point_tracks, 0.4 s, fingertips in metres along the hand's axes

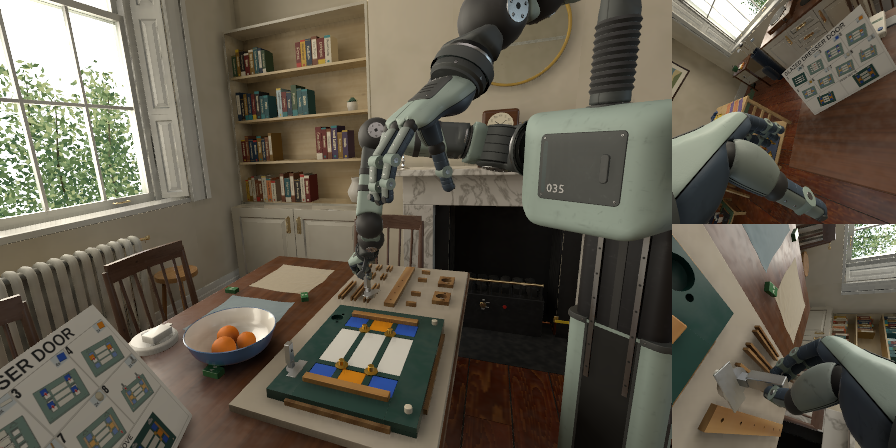R 93 160 1083, 43 71 55, -69 -13 71, 9, tips 13 29 104, 20 51 105, 5 51 105, -9 36 47. L 87 -40 394, 6 97 23, 90 -15 42, 81, tips 13 10 103, 18 -89 104, 3 -89 105, -11 -90 102. Base. Camera 539, -6 -97 -23
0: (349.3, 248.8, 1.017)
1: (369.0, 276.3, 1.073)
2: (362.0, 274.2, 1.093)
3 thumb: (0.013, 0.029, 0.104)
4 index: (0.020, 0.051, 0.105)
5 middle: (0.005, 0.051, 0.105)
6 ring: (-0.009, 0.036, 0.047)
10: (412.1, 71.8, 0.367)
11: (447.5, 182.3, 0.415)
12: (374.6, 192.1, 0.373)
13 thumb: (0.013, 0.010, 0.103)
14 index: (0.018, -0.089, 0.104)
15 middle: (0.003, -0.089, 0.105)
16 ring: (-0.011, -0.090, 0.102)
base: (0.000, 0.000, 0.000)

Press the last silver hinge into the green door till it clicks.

0: (326.0, 259.4, 0.953)
1: (342.4, 286.2, 1.024)
2: (336.4, 285.2, 1.034)
3 thumb: (0.014, 0.048, 0.097)
4 index: (0.018, 0.042, 0.102)
5 middle: (0.005, 0.042, 0.101)
6 ring: (-0.009, 0.035, 0.048)
10: (412.3, 71.8, 0.366)
11: (447.8, 182.3, 0.415)
12: (375.0, 192.3, 0.373)
